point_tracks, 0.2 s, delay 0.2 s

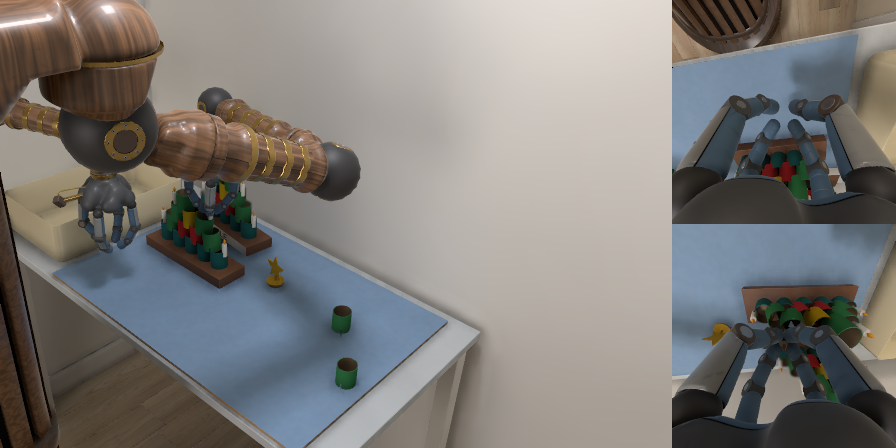R -316 -43 1657, -16 80 58, -8 -59 80, 9, tips 0 -14 178, 14 0 178, 0 14 178, -14 -1 178. L -547 42 1608, -7 86 50, -100 -9 2, 26, tips 0 23 179, 23 0 179, 0 -22 178, -22 0 179. Base. Camera 1021, 7 -86 -50
0: (211.5, 165.3, 1.587)
1: (208.9, 209.2, 1.645)
2: (209.7, 202.6, 1.669)
3: (0.000, -0.014, 0.178)
4: (0.014, 0.000, 0.178)
5: (0.000, 0.014, 0.178)
6: (-0.014, -0.001, 0.178)
10: (105.8, 197.0, 1.547)
11: (101.6, 239.5, 1.608)
12: (120.1, 241.3, 1.607)
13: (0.000, 0.023, 0.179)
14: (0.023, 0.000, 0.179)
15: (0.000, -0.022, 0.178)
16: (-0.022, 0.000, 0.179)
base: (0.000, 0.000, 0.000)

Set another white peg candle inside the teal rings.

0: (211.2, 169.4, 1.593)
1: (208.7, 213.3, 1.650)
2: (209.5, 206.1, 1.675)
3: (0.000, -0.015, 0.178)
4: (0.015, 0.000, 0.178)
5: (0.000, 0.016, 0.178)
6: (-0.016, -0.001, 0.178)
10: (105.6, 197.0, 1.548)
11: (101.5, 239.5, 1.608)
12: (119.9, 241.2, 1.607)
15: (0.000, -0.022, 0.179)
